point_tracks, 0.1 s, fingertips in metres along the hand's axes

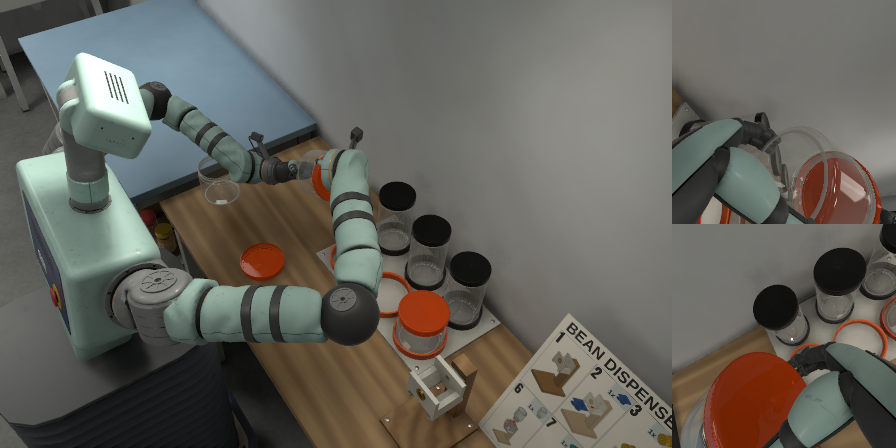R 4 -90 1309, -47 -24 85, 64 57 52, 81, tips 14 -22 98, 18 91 102, 4 89 106. L -43 -113 1381, 47 19 -86, -88 1 -48, 81, tips 13 13 102, 18 -93 101, 3 -92 104. Base. Camera 1173, 0 -67 -74
0: (366.3, 191.2, 1.207)
1: (320.9, 164.9, 1.283)
2: (351.9, 194.2, 1.335)
3 thumb: (0.014, -0.022, 0.098)
4 index: (0.018, 0.091, 0.102)
5 middle: (0.004, 0.089, 0.106)
10: (292.9, 165.3, 1.484)
11: (294.7, 170.7, 1.357)
12: (335.7, 172.2, 1.405)
13 thumb: (0.013, 0.013, 0.102)
14 index: (0.018, -0.093, 0.101)
15 middle: (0.003, -0.092, 0.104)
base: (0.000, 0.000, 0.000)

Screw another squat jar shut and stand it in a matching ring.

0: (365.5, 191.0, 1.208)
1: (322.0, 163.1, 1.285)
2: (350.1, 196.1, 1.335)
3 thumb: (0.011, 0.007, 0.105)
4 index: (0.017, 0.066, 0.105)
5 middle: (0.004, 0.063, 0.105)
10: (293.0, 165.3, 1.484)
11: (295.4, 170.8, 1.357)
12: (335.4, 172.3, 1.404)
13 thumb: (0.011, -0.019, 0.104)
14 index: (0.016, -0.062, 0.105)
15 middle: (0.005, -0.068, 0.105)
